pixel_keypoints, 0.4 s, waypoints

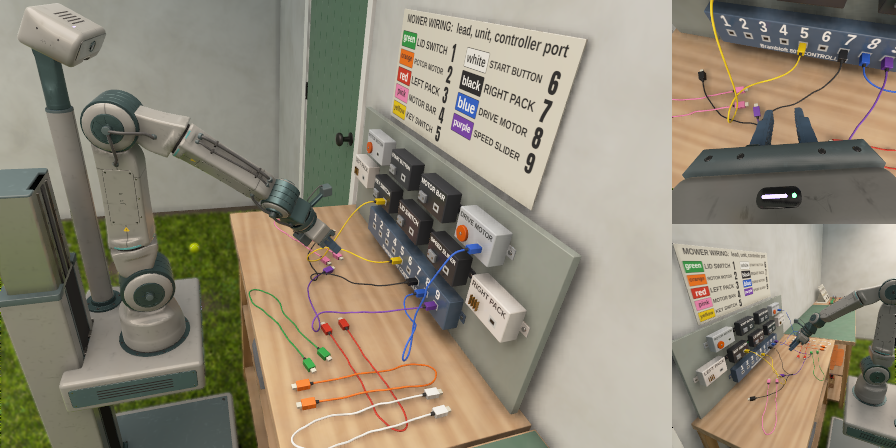R -12 54 1117, 49 49 72, 59 42 -69, 30. Base. Camera 1562, 7 -87 -48

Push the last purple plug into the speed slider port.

R460512591478536583488549586 B500500500
